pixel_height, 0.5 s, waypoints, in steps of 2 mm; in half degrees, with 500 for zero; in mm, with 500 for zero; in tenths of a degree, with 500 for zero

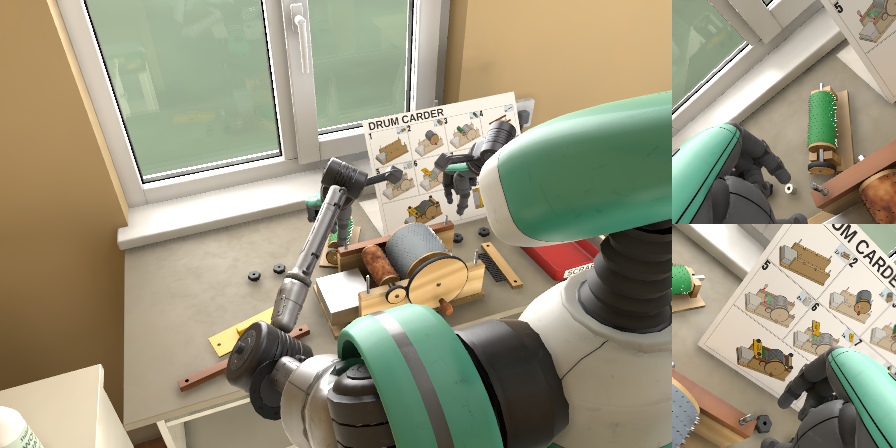R 228 651 940, 1 100 0, -30 0 95, 16, tips 15 25 125, 15 69 125, 7 43 74, -10 40 66, -21 39 59. L -32 651 849, -1 100 -1, 33 0 -94, 17, tips 15 -24 124, 16 -69 126, 7 -44 74, -10 -40 66, -21 -39 59. Base. Camera 1655, -3 59 80, 100 5 0

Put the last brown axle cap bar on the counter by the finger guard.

R448213491501502500499t500500500i500500500m500500500r500500500l500500500 L343239491500502500499t500500500i500500500m500500500r500500499l500500500 B500500500
